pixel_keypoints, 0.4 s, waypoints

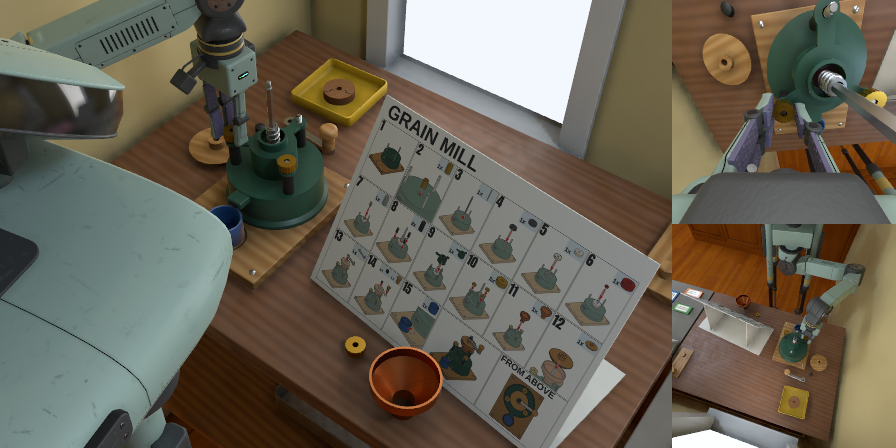R -157 -144 1312, 1 69 73, 70 51 -49, 26. Base. Camera 1004, -1 -68 -73

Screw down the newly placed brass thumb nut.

R388259500377350497415363503 B500500500
